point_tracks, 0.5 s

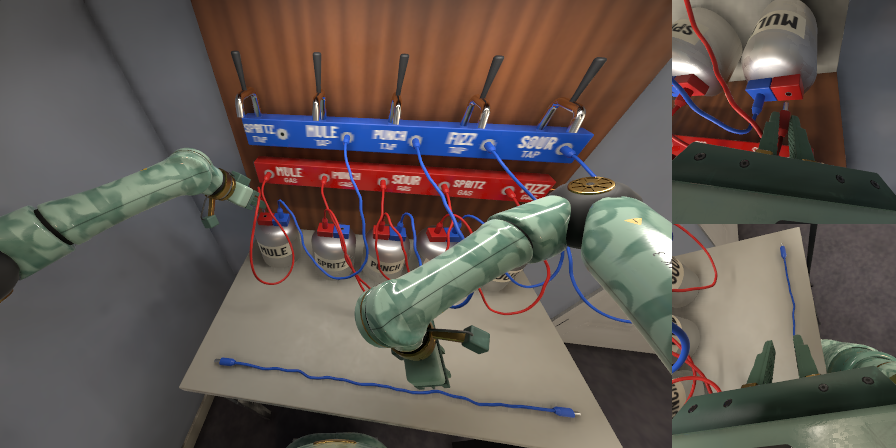R 189 248 406, 57 63 53, -7 68 -73, 27. L -214 -57 625, 33 21 92, -84 -37 39, 14. Base. Camera 615, 0 -72 -69
0: (414.0, 336.6, 0.342)
1: (435.7, 346.2, 0.423)
2: (442.7, 375.3, 0.389)
10: (224.5, 187.0, 0.514)
11: (254.0, 200.4, 0.631)
12: (262.7, 204.5, 0.618)
base: (0.000, 0.000, 0.000)

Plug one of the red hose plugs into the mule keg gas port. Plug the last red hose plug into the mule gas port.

0: (475.2, 371.7, 0.372)
1: (500.0, 374.6, 0.438)
2: (510.6, 402.2, 0.407)
10: (224.5, 186.7, 0.514)
11: (255.8, 201.0, 0.628)
12: (260.9, 203.4, 0.620)
